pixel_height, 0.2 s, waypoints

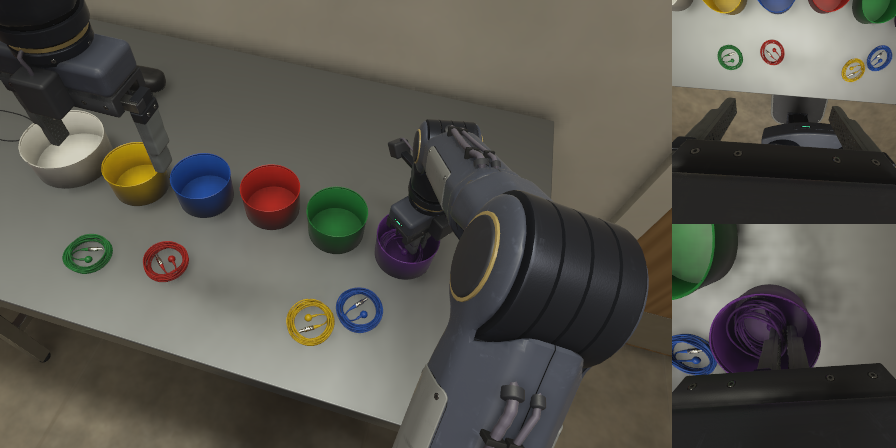R 154 648 401, 0 100 0, 82 0 57, 7. L -222 365 338, 0 100 0, 96 0 -28, 110. Camera 679, 3 83 56, 100 -4 0

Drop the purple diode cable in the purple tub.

R414244026500500500515 L106144314500500500500
